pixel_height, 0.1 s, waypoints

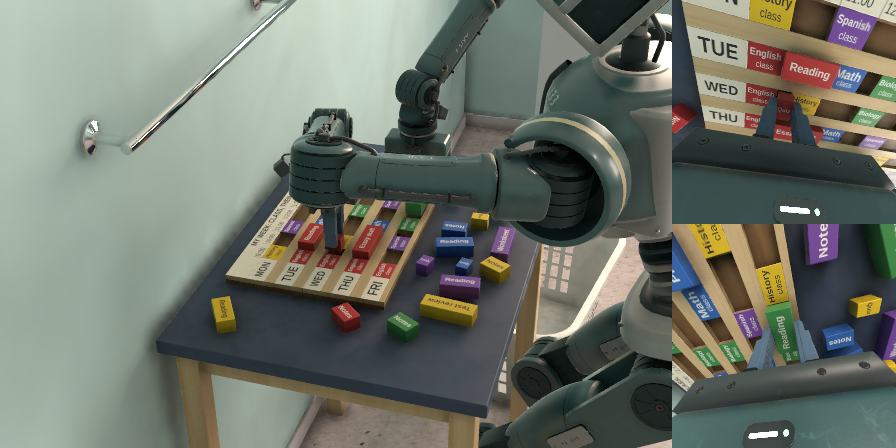R 119 934 1610, 1 100 -1, 95 -1 -32, 29. L -34 934 1477, 0 100 0, 33 0 94, 20. Base. Camera 983, -2 52 85, 100 3 0

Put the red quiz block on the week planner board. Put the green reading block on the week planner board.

R417194049500499500488 L333236047500499499492
